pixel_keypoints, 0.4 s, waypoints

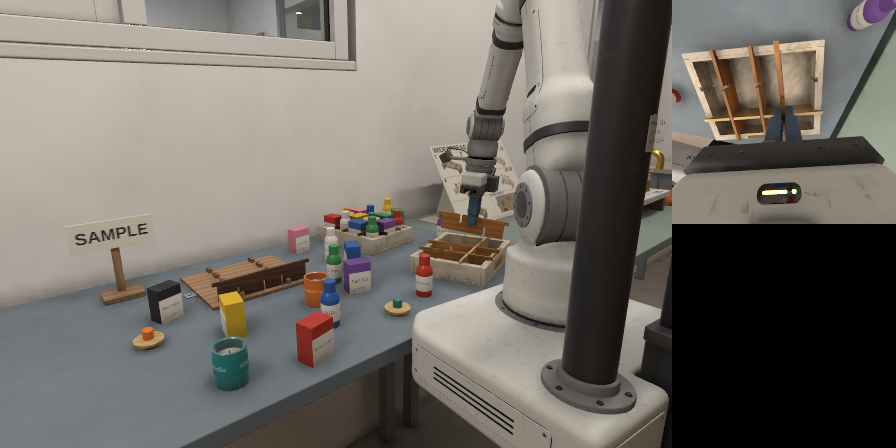R 333 -9 1035, -3 96 29, 56 -22 80, 4. Base. Camera 368, -3 -97 -25

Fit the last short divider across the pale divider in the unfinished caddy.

R640424501633498505635495499 B500500500
